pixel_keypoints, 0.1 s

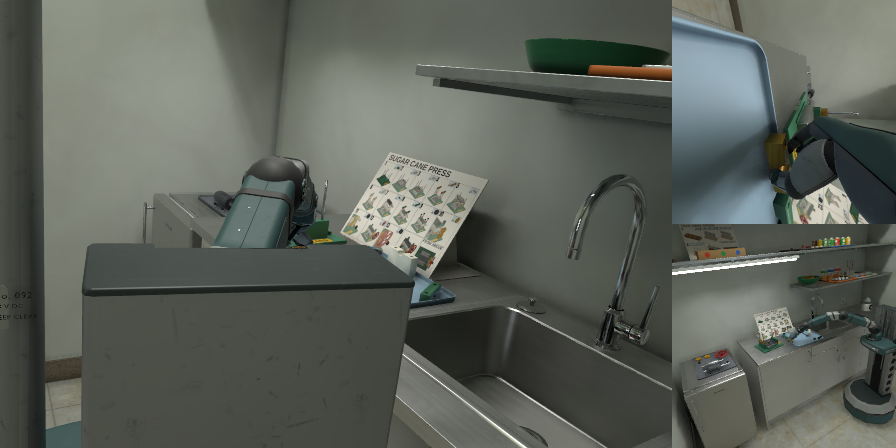R -66 69 1428, 44 69 58, -59 -27 76, 5, tips 17 37 122, 18 71 125, 6 44 66. Base. Camera 1371, 12 -96 -25

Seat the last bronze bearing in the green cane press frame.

R456486475481537477478534474t501518493i502472490m500500498 B500500501
